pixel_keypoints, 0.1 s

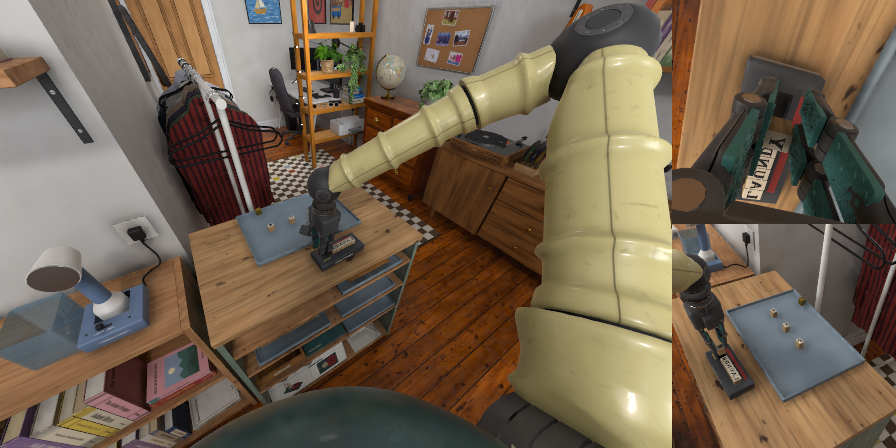R -42 66 731, -6 69 72, -56 -62 55, 21. Camera 612, 0 -75 -66

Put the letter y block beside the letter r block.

R488493510487536517484530501
